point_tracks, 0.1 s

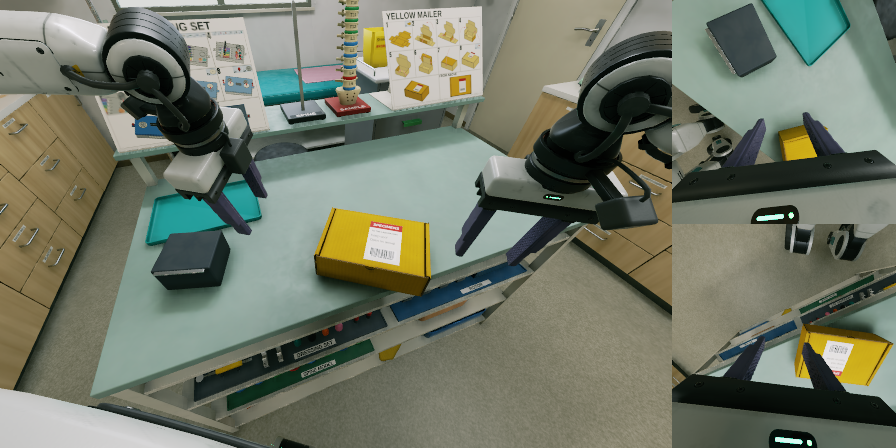R 249 45 405, 2 61 79, -97 -17 16, 70. L -155 -26 453, 6 49 87, 22 -86 47, 70. Base. Camera 506, 0 -70 -72
0: (530.1, 200.4, 0.311)
1: (516.1, 255.9, 0.398)
2: (457.4, 245.4, 0.413)
10: (220.0, 162.9, 0.349)
11: (259.4, 189.3, 0.474)
12: (240.6, 229.9, 0.432)
base: (0.000, 0.000, 0.000)

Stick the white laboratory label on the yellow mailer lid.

0: (573.6, 200.6, 0.289)
1: (549.4, 259.7, 0.375)
2: (485.9, 248.7, 0.390)
10: (220.4, 163.0, 0.349)
11: (259.7, 189.3, 0.474)
12: (241.0, 229.9, 0.433)
